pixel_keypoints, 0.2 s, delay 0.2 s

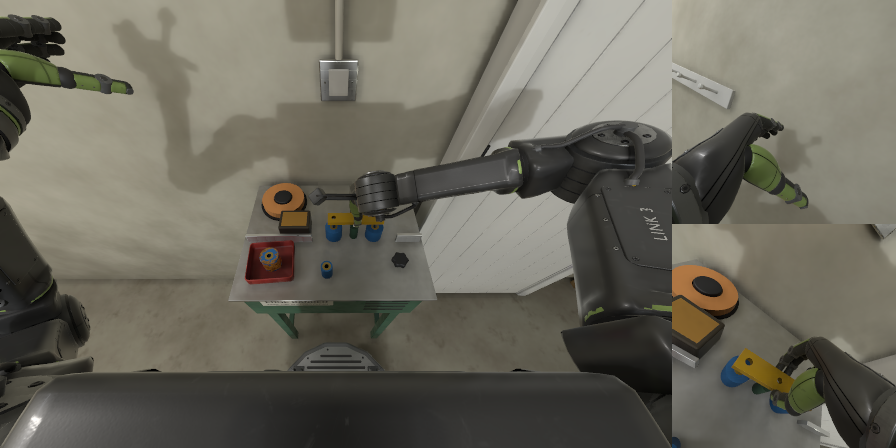R 54 -21 590, 1 58 81, 0 -81 58, 27, tips 15 24 124, 24 66 125, 6 66 125, -10 42 57, -22 42 51. L -345 -228 309, 38 -54 76, 77 64 7, 96, tips 15 12 123, 21 -106 124, 4 -106 125, -13 -107 122, -28 -104 102. Base. Head 0 54. Camera 562, 0 -58 -81

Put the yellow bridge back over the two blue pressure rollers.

R523442516520497522519483507t502520494i498490497m500492497r500500500l501500500 L120248499286295500215209499
